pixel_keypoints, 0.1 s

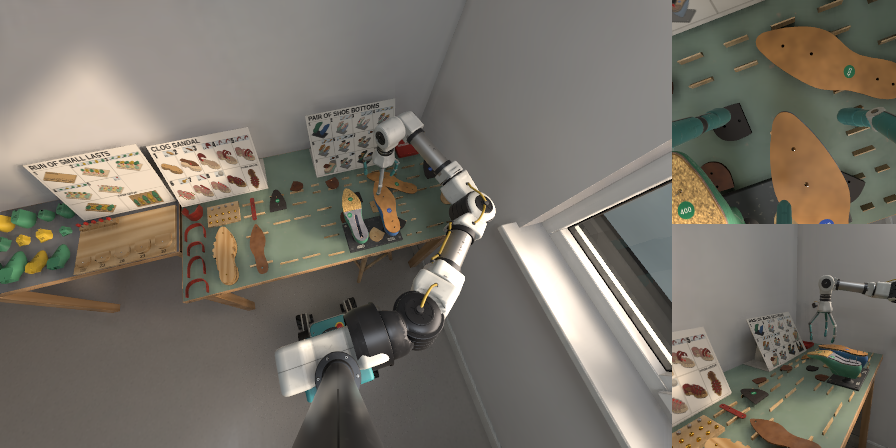R 185 -192 1093, 4 37 93, 82 53 -24, 114, tips 0 -63 200, 55 31 200, -55 32 200. Base. Camera 1880, 0 -40 -91

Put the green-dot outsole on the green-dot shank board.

R547392538530409535558429529t500500500i500500500m500500500 B500500500
